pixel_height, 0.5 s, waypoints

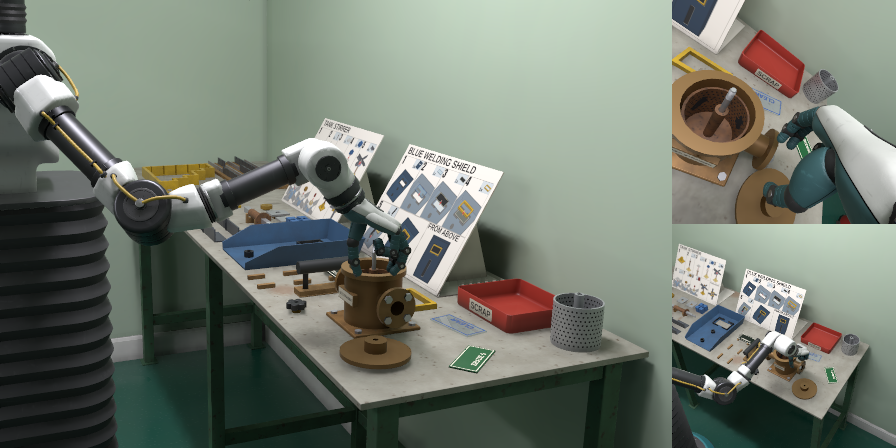R 78 434 1419, 0 100 0, 95 0 30, 50, tips 15 14 124, 23 79 125, 6 79 125, -10 40 64, -21 40 59. Base. Camera 577, 0 24 97, 100 -2 0

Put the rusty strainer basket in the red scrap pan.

R374225196500500500499t500500500i500501500m500500500r500500502l501500499 B500500500
